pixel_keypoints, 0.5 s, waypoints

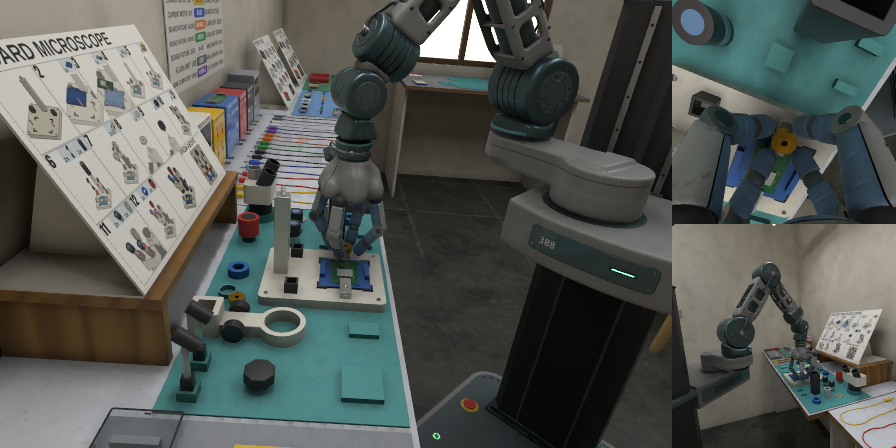R 17 34 820, -7 90 43, 92 22 -31, 31, tips 0 -25 158, 25 0 157, 0 25 157, -25 0 157. Base. Camera 1215, 7 -90 -43

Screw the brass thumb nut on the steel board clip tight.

R514433499498523498519532501t500506500i496500500m500496500r505500500
